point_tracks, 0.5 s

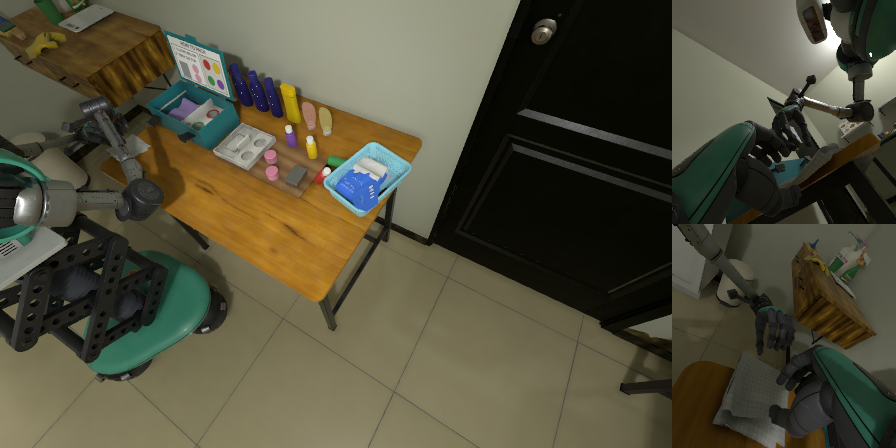R -789 -316 1131, 4 47 88, -66 -66 37, 27, tips 15 26 124, 21 67 125, 4 68 125, -12 67 122, -28 69 110. L -888 -330 1216, 91 42 -3, -17 42 89, 39, tips 15 -21 124, 21 -75 125, 4 -75 125, -13 -76 121, -28 -78 109. Base. Camera 1528, -7 -51 -86
0: (95.6, 110.6, 1.025)
1: (121.7, 140.0, 1.122)
2: (116.7, 132.9, 1.140)
3: (0.015, 0.026, 0.124)
4: (0.021, 0.067, 0.125)
5: (0.004, 0.068, 0.125)
6: (-0.012, 0.067, 0.122)
7: (-0.028, 0.069, 0.110)
10: (81.9, 126.5, 1.219)
11: (112.5, 143.9, 1.242)
12: (105.2, 133.9, 1.190)
13: (0.015, -0.021, 0.124)
14: (0.021, -0.075, 0.125)
15: (0.004, -0.075, 0.125)
16: (-0.013, -0.076, 0.121)
17: (-0.028, -0.078, 0.109)
base: (0.000, 0.000, 0.000)

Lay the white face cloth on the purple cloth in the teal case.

0: (95.9, 110.6, 1.018)
1: (122.0, 140.5, 1.115)
2: (116.7, 133.2, 1.133)
3: (0.015, 0.025, 0.124)
4: (0.021, 0.068, 0.125)
5: (0.004, 0.069, 0.125)
6: (-0.012, 0.069, 0.122)
7: (-0.027, 0.070, 0.109)
10: (82.4, 126.8, 1.219)
11: (112.9, 144.2, 1.242)
12: (105.7, 134.3, 1.190)
13: (0.015, -0.020, 0.124)
14: (0.021, -0.073, 0.125)
15: (0.004, -0.074, 0.125)
17: (-0.027, -0.077, 0.109)
